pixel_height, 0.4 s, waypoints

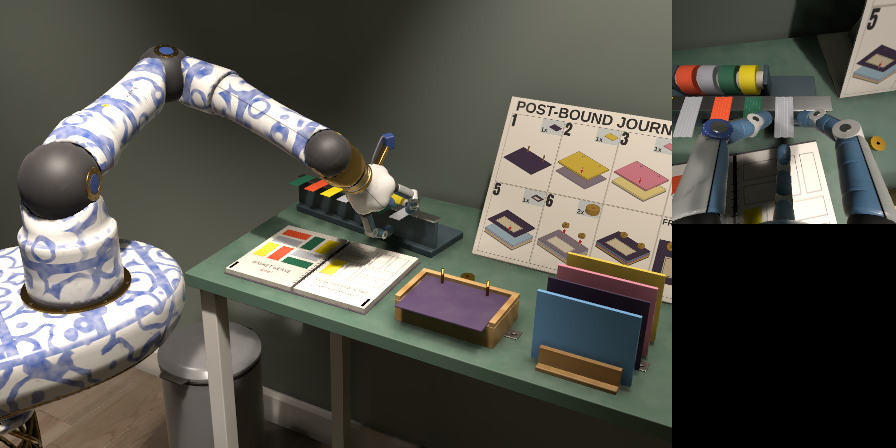R 99 674 1459, 47 67 57, 44 38 -81, 40, tips 0 -24 146, 21 12 147, -31 18 147. Base. Camera 762, -1 43 90, 100 1 0

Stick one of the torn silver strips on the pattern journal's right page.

R395210088500500500494t500502500i497498500m505497500
